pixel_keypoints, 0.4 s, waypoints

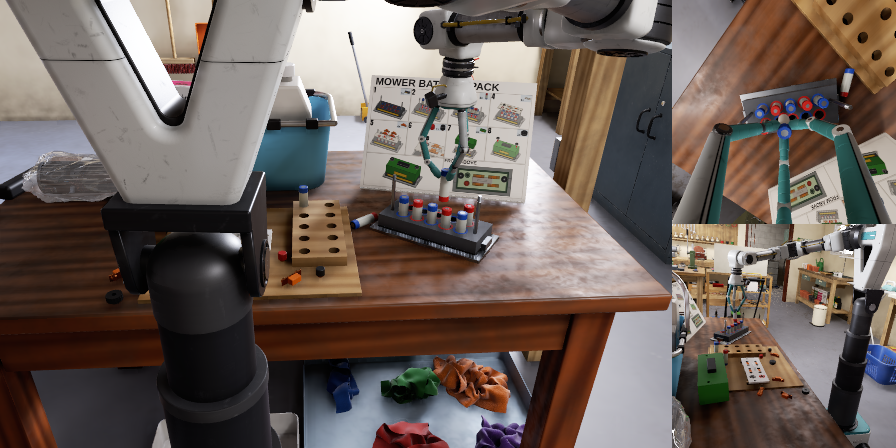R 230 -106 1123, -1 89 46, -28 -45 85, 15, tips 0 -13 198, 12 7 199, -12 7 200. Base. Camera 596, 0 -88 -47

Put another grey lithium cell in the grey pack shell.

R625370528621454529616446524t500519493i473487488m527484487 B500500500
